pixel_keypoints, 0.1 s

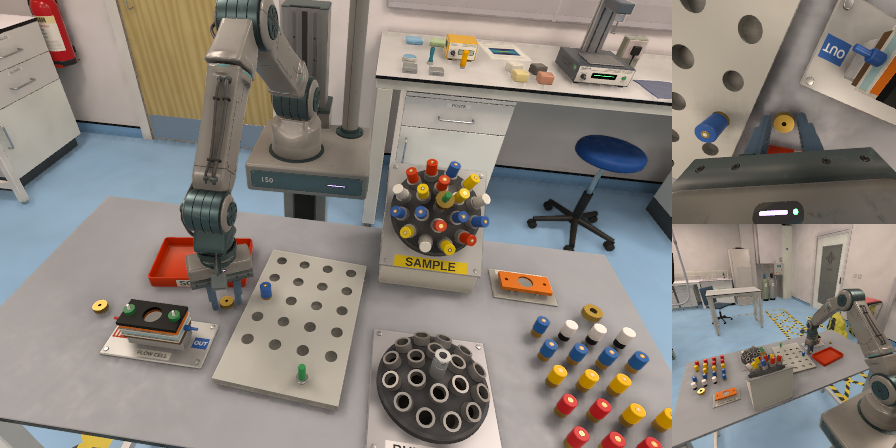R -218 152 800, -5 77 63, -93 19 -30, 34. Camera 653, 5 -77 -63

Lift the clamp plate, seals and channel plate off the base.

R382543495405604496375615494
